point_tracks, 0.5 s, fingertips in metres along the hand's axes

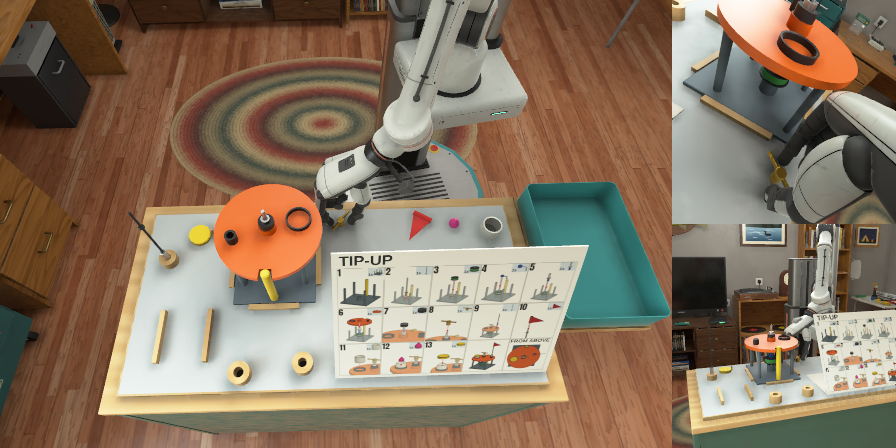R 12 -12 990, 2 61 79, -100 5 -1, 15, tips 21 41 176, 22 93 178, 9 61 105, -14 57 93, -30 56 84. Camera 892, -1 -49 -87
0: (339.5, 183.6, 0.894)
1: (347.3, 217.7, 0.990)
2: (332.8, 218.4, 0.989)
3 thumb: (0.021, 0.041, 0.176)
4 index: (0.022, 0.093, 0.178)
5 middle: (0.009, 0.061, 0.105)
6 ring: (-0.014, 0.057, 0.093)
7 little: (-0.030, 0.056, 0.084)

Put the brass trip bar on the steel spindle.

0: (339.5, 183.6, 0.894)
1: (346.3, 217.8, 0.990)
2: (333.7, 218.4, 0.989)
3 thumb: (0.021, 0.045, 0.177)
4 index: (0.022, 0.090, 0.178)
5 middle: (0.009, 0.062, 0.105)
6 ring: (-0.014, 0.057, 0.094)
7 little: (-0.031, 0.056, 0.084)
